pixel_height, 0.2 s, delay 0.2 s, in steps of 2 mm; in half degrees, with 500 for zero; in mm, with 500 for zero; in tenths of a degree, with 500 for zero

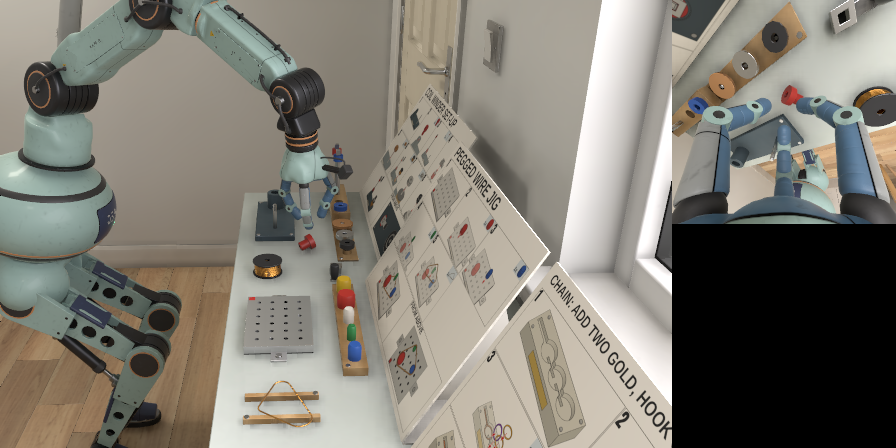R -42 526 1244, 8 99 15, -87 14 -47, 34, tips 0 -25 146, 22 12 146, -22 13 147. Base. Camera 1357, 1 40 92, 100 -2 0

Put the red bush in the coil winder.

R310216414483504510499t500500500i500500500m499500500 B500500500
